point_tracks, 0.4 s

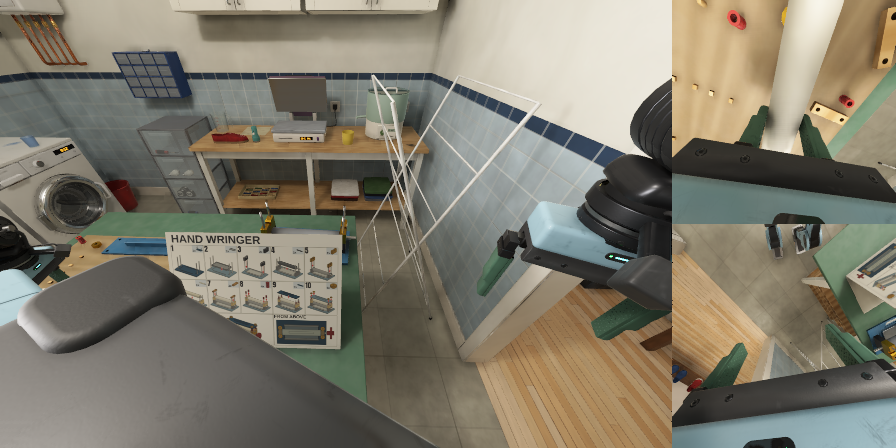R 247 97 271, 0 77 64, -89 -29 35, 110. L -713 182 582, 0 77 64, 15 64 -76, 43. Base. Head 27 40. Camera 1441, 0 -77 -64
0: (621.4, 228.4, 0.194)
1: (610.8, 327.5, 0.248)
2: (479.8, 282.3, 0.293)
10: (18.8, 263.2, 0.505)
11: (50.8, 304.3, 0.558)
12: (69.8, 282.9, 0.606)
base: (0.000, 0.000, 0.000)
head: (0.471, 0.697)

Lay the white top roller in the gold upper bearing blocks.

0: (621.9, 229.1, 0.192)
1: (611.2, 328.5, 0.247)
2: (479.6, 283.0, 0.292)
10: (17.4, 262.9, 0.503)
11: (51.5, 302.0, 0.561)
12: (67.1, 284.5, 0.600)
base: (0.025, -0.036, 0.038)
